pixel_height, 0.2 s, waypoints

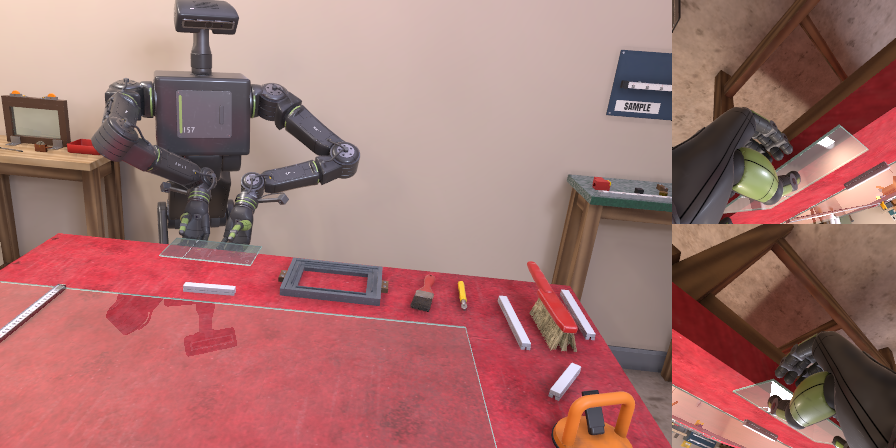R -370 591 1410, 1 0 -100, 0 100 0, 22, tips 15 29 124, 21 66 125, 4 66 126, -12 66 122, -28 69 110. L -236 593 1393, -21 0 -98, 0 -100 0, 22, tips 15 -29 124, 21 -66 125, 4 -65 125, -13 -66 121, -28 -68 109. Base. Camera 593, 2 35 94, 100 -7 0

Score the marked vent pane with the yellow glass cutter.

R180240002500500500501t500500500i500500500m500501500r500500500l500500500 L228246000500500500501t500500500i500500499m500501500r500500500l500500500 B500500500
